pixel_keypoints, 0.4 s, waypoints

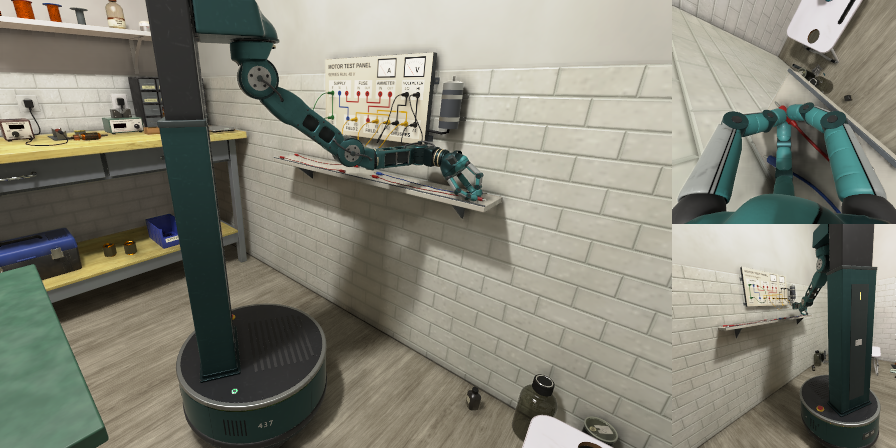R 446 -93 1090, 54 81 -24, -48 53 70, 5, tips 0 -6 148, 11 6 152, -11 7 151. Base. Camera 1133, 1 -93 -37

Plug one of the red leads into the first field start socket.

R608413472635454477631459472t500500500i491495495m509494495 B500500500
